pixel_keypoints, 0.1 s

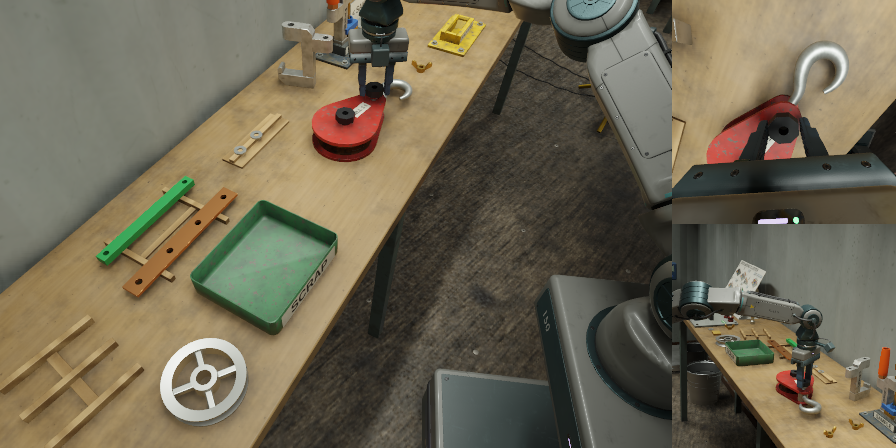R 81 -283 967, 0 63 77, 100 -5 4, 40. Camera 639, 1 -64 -77

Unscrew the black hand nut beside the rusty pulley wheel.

R542215500522297501554295501
